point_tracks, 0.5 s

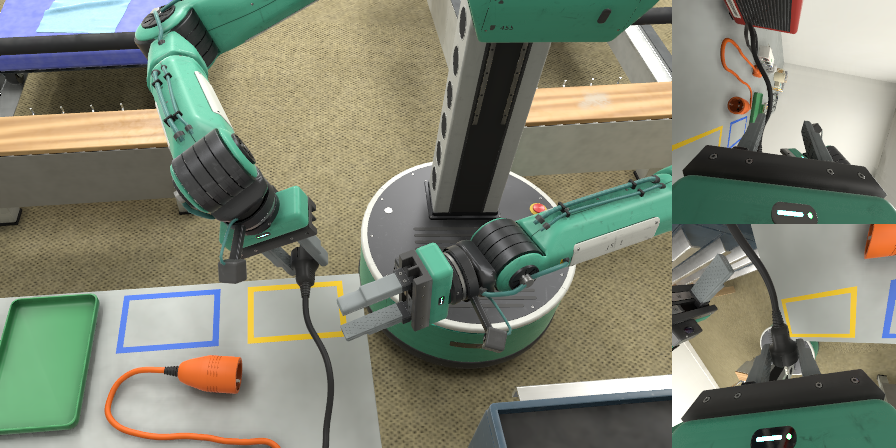R -41 49 831, 44 51 74, -90 30 32, 36. L 17 110 735, -92 34 -17, -8 -60 -79, 54. Camera 802, 0 -62 -78
0: (256.5, 212.3, 0.743)
1: (323.0, 253.6, 0.822)
2: (286.1, 265.4, 0.840)
10: (440.9, 279.9, 0.756)
11: (347.9, 300.4, 0.706)
12: (351.6, 331.0, 0.765)

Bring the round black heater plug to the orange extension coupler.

0: (223.3, 222.9, 0.729)
1: (313.3, 246.3, 0.788)
2: (290.0, 263.1, 0.813)
10: (433.3, 278.9, 0.785)
11: (345.9, 280.2, 0.727)
12: (339.7, 313.7, 0.783)
